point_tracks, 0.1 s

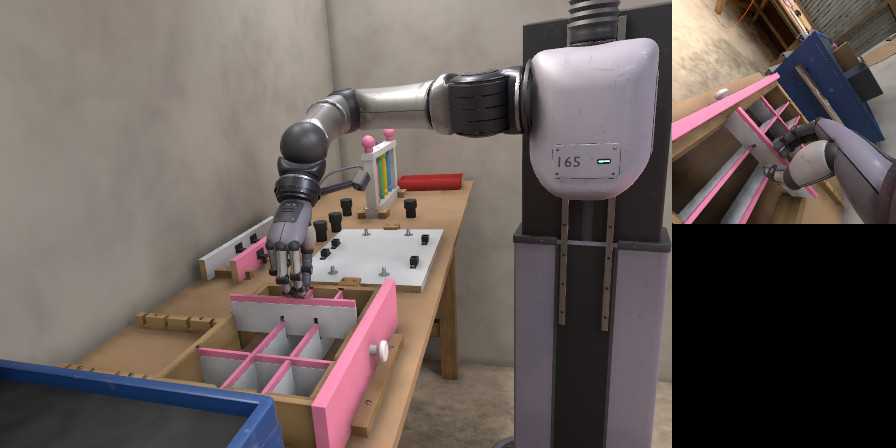R -48 83 646, 10 95 29, -33 31 -89, 19, tips 13 23 105, 19 55 105, 5 55 105, -8 34 55. Base. Camera 1135, -10 -96 -27
0: (288.8, 199.3, 0.611)
1: (305.7, 277.7, 0.663)
2: (294.5, 289.8, 0.628)
3: (0.013, 0.023, 0.105)
4: (0.019, 0.055, 0.105)
5: (0.005, 0.055, 0.105)
6: (-0.008, 0.034, 0.055)
base: (0.000, 0.000, 0.000)

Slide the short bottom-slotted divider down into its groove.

0: (289.4, 205.5, 0.614)
1: (306.3, 282.9, 0.667)
2: (295.1, 295.4, 0.631)
3: (0.013, 0.022, 0.105)
4: (0.020, 0.056, 0.105)
5: (0.005, 0.056, 0.106)
6: (-0.008, 0.034, 0.054)
